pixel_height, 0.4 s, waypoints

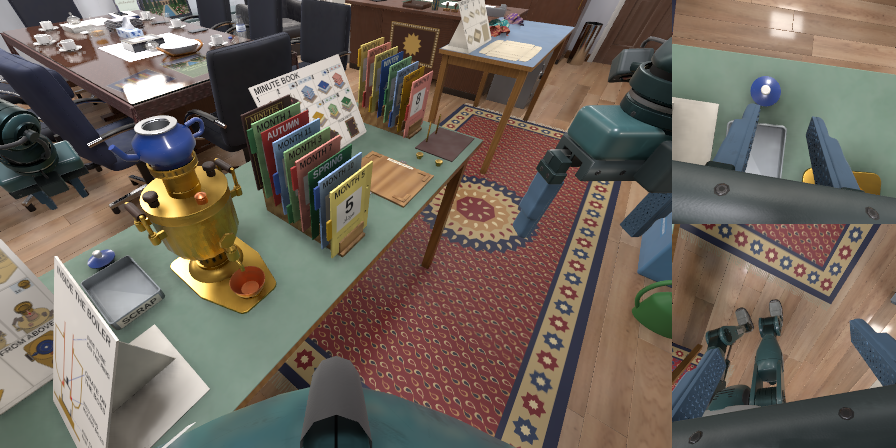R 263 230 233, 0 100 0, 100 0 1, 110. L -537 387 469, -33 89 31, 70 1 71, 42. Base. Head 0 45. Camera 610, 0 70 71, 100 0 0

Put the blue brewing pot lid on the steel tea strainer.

R580222381 L066213176503490503500 B500500500 E501500
